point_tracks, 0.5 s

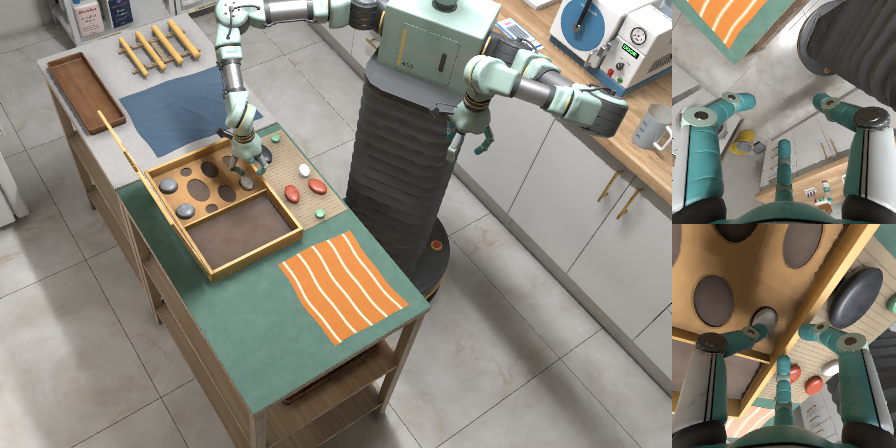R -260 -172 1995, 1 53 85, 85 -46 27, 41, tips 0 -30 146, 24 13 145, -25 13 146. L 310 -191 1636, -8 58 81, -42 -75 50, 73, tips 0 45 146, 39 -22 146, -39 -22 146. Base. Camera 1604, 9 -58 -81
0: (244.9, 141.7, 1.893)
1: (240.9, 171.0, 1.986)
2: (258.6, 162.4, 2.003)
3: (0.000, -0.030, 0.146)
4: (0.024, 0.013, 0.145)
5: (-0.025, 0.013, 0.146)
10: (471.4, 112.1, 1.539)
11: (449.7, 133.9, 1.659)
12: (469.0, 159.9, 1.613)
13: (0.000, 0.045, 0.146)
14: (0.039, -0.022, 0.146)
15: (-0.039, -0.022, 0.146)
base: (0.000, 0.000, 0.000)

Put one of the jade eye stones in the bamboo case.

0: (267.6, 109.0, 1.969)
1: (259.7, 139.9, 2.057)
2: (277.9, 131.8, 2.080)
3: (0.000, -0.031, 0.146)
4: (0.027, 0.016, 0.146)
5: (-0.027, 0.016, 0.147)
10: (471.3, 111.6, 1.540)
11: (449.5, 133.4, 1.660)
12: (469.0, 159.5, 1.613)
13: (0.000, 0.045, 0.147)
